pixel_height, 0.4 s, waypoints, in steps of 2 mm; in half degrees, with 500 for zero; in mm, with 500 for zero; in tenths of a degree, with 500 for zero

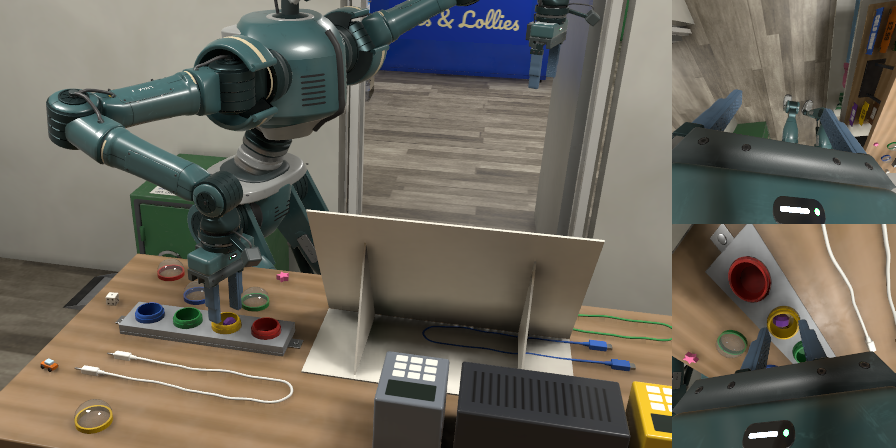R -180 658 1036, 0 100 0, -57 0 -82, 40. L 458 397 1575, 0 100 0, -53 0 -85, 110. Base. Camera 1492, 0 43 90, 100 -1 0

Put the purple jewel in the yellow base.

R224298426500500500500 L542076547 B500500500
